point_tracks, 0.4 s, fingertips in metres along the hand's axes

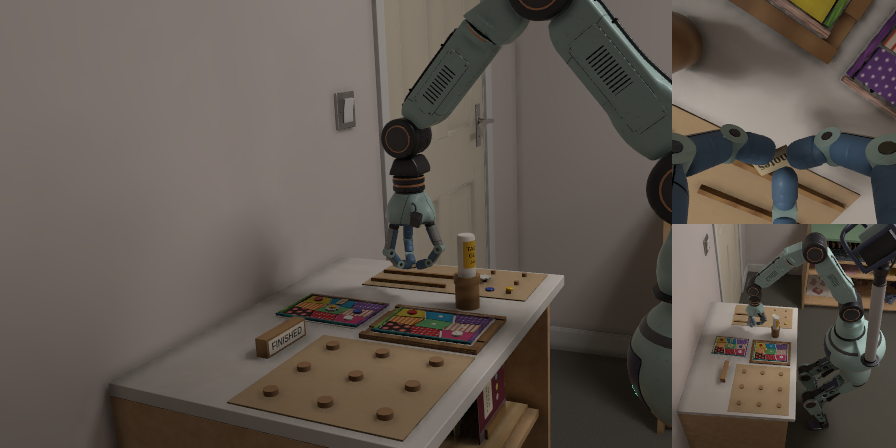R 147 84 1373, 7 97 23, -88 -5 48, 12, tips 0 -15 133, 10 5 131, -13 8 133. Base. Camera 1253, -7 -97 -22
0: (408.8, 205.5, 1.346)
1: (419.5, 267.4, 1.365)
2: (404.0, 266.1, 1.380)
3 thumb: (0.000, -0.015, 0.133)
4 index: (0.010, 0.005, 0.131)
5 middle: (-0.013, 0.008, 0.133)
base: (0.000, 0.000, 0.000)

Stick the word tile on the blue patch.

0: (415.0, 217.0, 1.255)
1: (423.9, 282.5, 1.279)
2: (412.6, 282.7, 1.283)
3 thumb: (0.000, -0.013, 0.131)
4 index: (0.008, 0.005, 0.131)
5 middle: (-0.011, 0.005, 0.131)
